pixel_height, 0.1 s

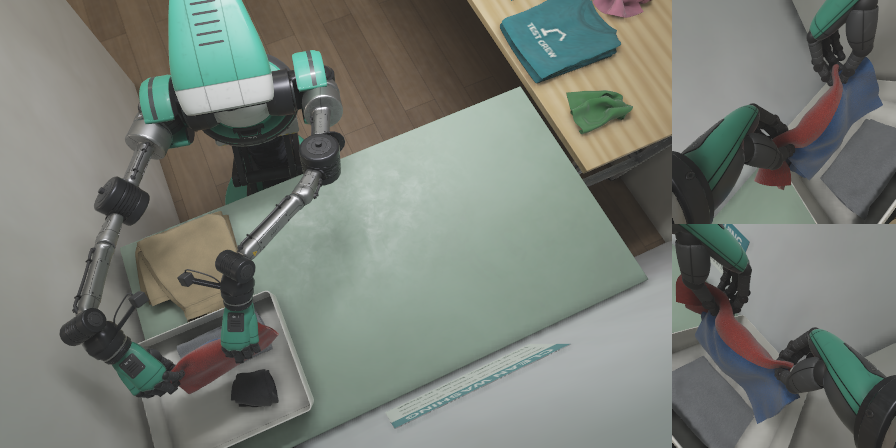R -377 934 -59, 18 97 -13, 68 -22 -70, 2, tips 17 41 123, 22 59 126, 3 59 126, -12 51 122, -27 53 109. L -240 942 3, -5 98 -21, 0 21 98, 7, tips 19 -40 123, 22 -63 126, 4 -62 125, -12 -57 122, -27 -58 109. Base. Camera 1206, -2 96 29, 100 2 0

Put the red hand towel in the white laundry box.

R174370272500500500498t503530484i498480492m502489495r500500500l500500500 L238341265500500500493t501469484i498521492m501509496r500504498 B516496486
